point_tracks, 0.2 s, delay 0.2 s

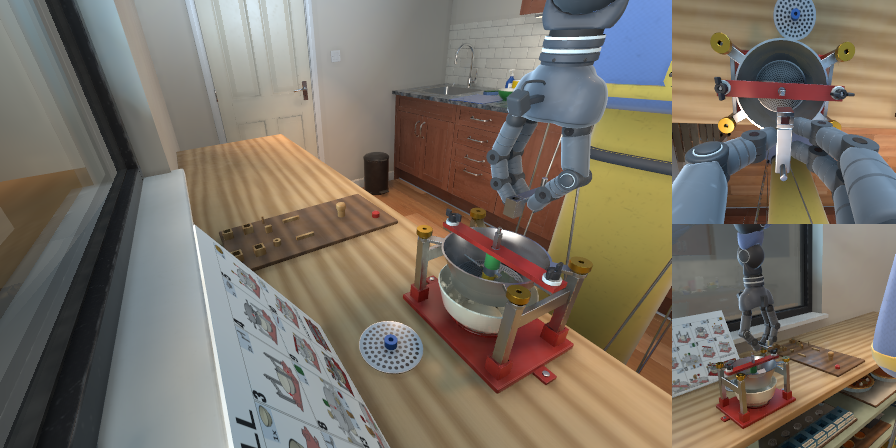R 287 -46 479, 5 84 54, -42 -47 78, 12, tips 0 -18 176, 15 17 178, -15 17 178. Base. Camera 455, -6 -87 -49
0: (550.9, 110.1, 0.415)
1: (535.9, 196.9, 0.467)
2: (516.9, 188.4, 0.492)
3: (0.000, -0.018, 0.176)
4: (0.015, 0.017, 0.178)
5: (-0.015, 0.017, 0.178)
base: (0.000, 0.000, 0.000)

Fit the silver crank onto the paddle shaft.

0: (546.8, 111.5, 0.409)
1: (527.6, 197.6, 0.466)
2: (516.2, 192.0, 0.482)
3: (0.000, 0.000, 0.168)
4: (0.015, 0.003, 0.172)
5: (-0.015, 0.002, 0.172)
